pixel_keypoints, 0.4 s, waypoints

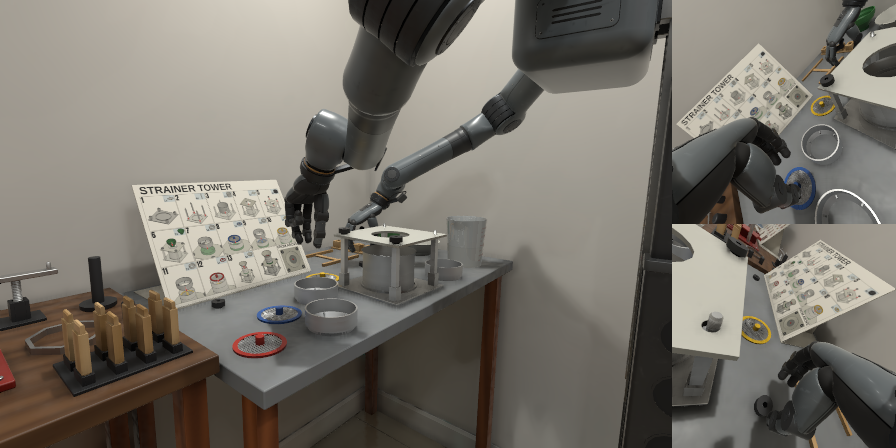R 80 69 1183, 1 99 16, -98 4 -18, 45, tips 16 16 123, 26 78 124, 6 78 125, -13 40 67. L -51 28 780, 0 99 13, 53 11 -84, 38, tips 17 -19 124, 26 -74 124, 6 -74 124, -13 -40 66. Base. Camera 312, 0 -99 -15

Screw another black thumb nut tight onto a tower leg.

R525499505534556504517558506t500500500i500500500m500500500r500500500 L473430500t500500500i500500500m500500500r500500500 B500500500
